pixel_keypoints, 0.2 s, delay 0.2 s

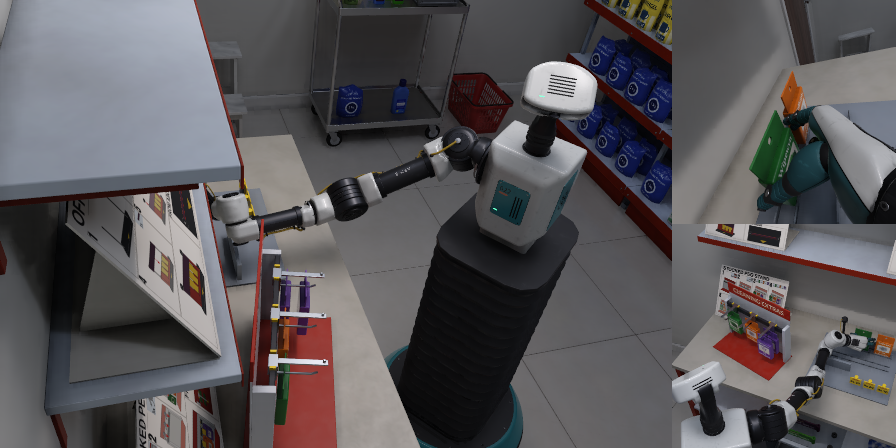R -462 -20 1706, -84 51 18, -23 -65 73, 96, tips 16 -12 123, 24 106 124, 7 106 125, -10 41 66, -22 39 60. Base. Camera 1226, 10 -76 -65

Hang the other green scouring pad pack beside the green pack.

R368454500334503506332473494t499517501i500487501m500483500r500500499l500500500 B500500500
